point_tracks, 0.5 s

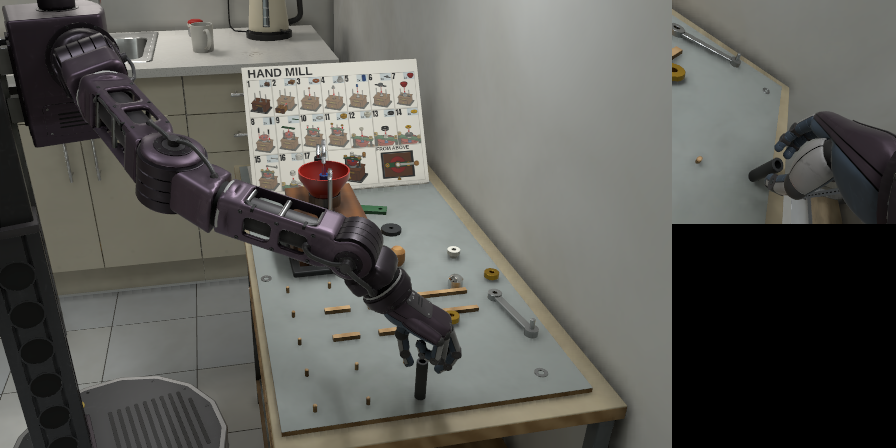R 120 186 898, 0 88 47, 99 7 -13, 27, tips 12 20 104, 20 59 106, 5 59 105, -8 34 55, -18 33 50. Base. Camera 656, 0 -89 -46
0: (429.2, 286.0, 0.842)
1: (405.9, 357.8, 0.901)
2: (440.7, 361.3, 0.895)
3: (0.012, 0.020, 0.104)
4: (0.020, 0.059, 0.106)
5: (0.005, 0.059, 0.105)
6: (-0.008, 0.034, 0.055)
7: (-0.018, 0.033, 0.050)
base: (0.000, 0.000, 0.000)

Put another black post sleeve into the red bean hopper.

0: (428.8, 288.3, 0.845)
1: (409.8, 360.2, 0.904)
2: (436.3, 362.8, 0.899)
3: (0.012, 0.026, 0.104)
4: (0.020, 0.052, 0.106)
5: (0.005, 0.055, 0.105)
